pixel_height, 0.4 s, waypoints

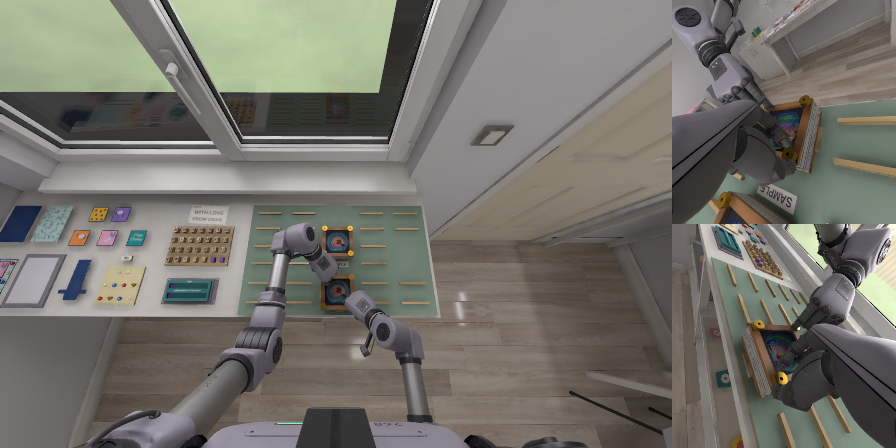R 58 848 16, -3 100 3, -68 -4 74, 5, tips 16 32 123, 22 61 125, 5 44 65, -12 41 57, -27 38 53. L -45 848 122, 3 100 -3, -65 4 76, 5, tips 15 -32 124, 22 -62 125, 5 -43 65, -12 -41 58, -27 -39 53. Base. Head 0 69. Camera 924, 0 93 36, 100 0 0

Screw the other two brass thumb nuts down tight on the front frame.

R352305075500499499495t500503499i500495499m500501499r500500500l500501499 L324275075500500500495t502494499i500504499m500499498r500499498l500499498 B500500500 E499500
